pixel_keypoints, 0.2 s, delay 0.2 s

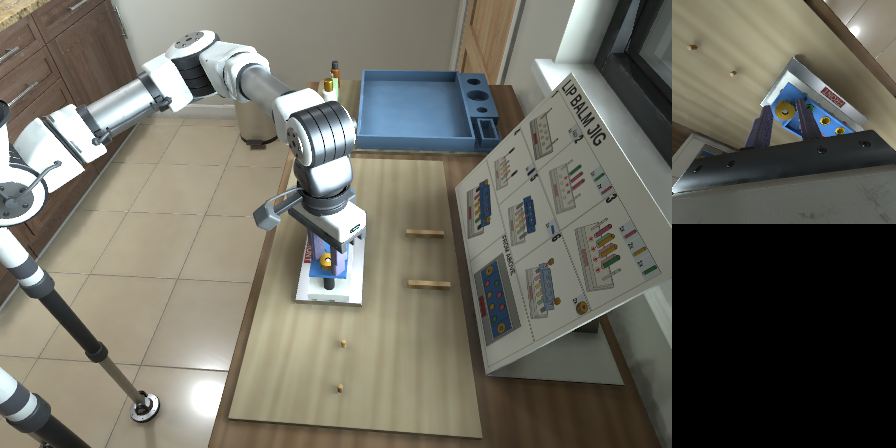R -12 53 669, 2 71 71, -70 -50 52, 33. Camera 612, -3 -71 -70

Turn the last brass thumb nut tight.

R488462501508548523474552479
